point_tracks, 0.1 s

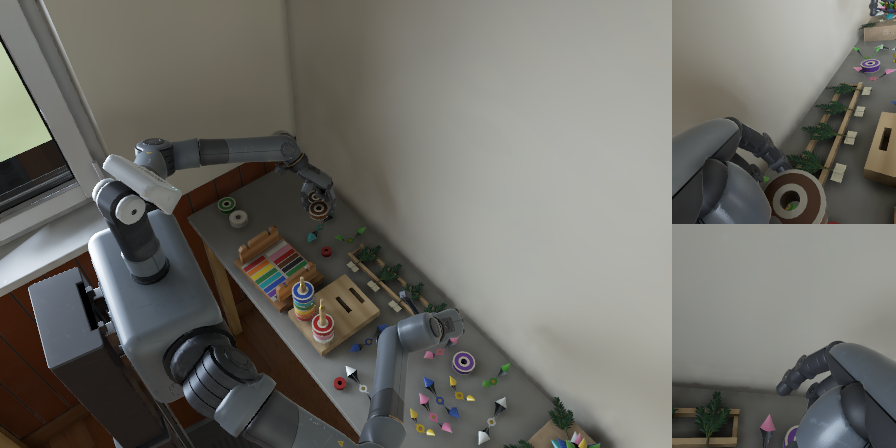R 251 250 1438, -13 29 95, 96 -21 20, 48, tips 17 2 124, 27 90 125, 6 43 74, -13 40 67. L -50 -49 1709, -1 86 51, -100 -3 3, 34, tips 16 -13 124, 27 -81 125, 6 -45 64, -13 -42 57. Camera 1479, -1 -62 -78
0: (450.6, 316.3, 1.325)
1: (422.7, 326.4, 1.432)
2: (447.8, 319.7, 1.445)
3: (0.017, 0.002, 0.124)
4: (0.027, 0.090, 0.125)
5: (0.006, 0.043, 0.074)
6: (-0.013, 0.040, 0.067)
10: (317.9, 169.9, 1.647)
11: (309.1, 206.2, 1.709)
12: (327.1, 206.7, 1.708)
13: (0.016, -0.013, 0.124)
14: (0.027, -0.081, 0.125)
15: (0.006, -0.045, 0.064)
16: (-0.013, -0.042, 0.057)

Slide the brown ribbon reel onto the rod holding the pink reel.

0: (450.6, 316.3, 1.325)
1: (422.6, 326.4, 1.432)
2: (447.8, 319.7, 1.445)
4: (0.028, 0.090, 0.125)
5: (0.006, 0.043, 0.075)
10: (330.2, 171.8, 1.602)
11: (321.3, 208.4, 1.666)
12: (334.3, 210.3, 1.661)
13: (0.020, -0.033, 0.121)
14: (0.025, -0.061, 0.122)
15: (0.006, -0.045, 0.063)
16: (-0.013, -0.041, 0.057)
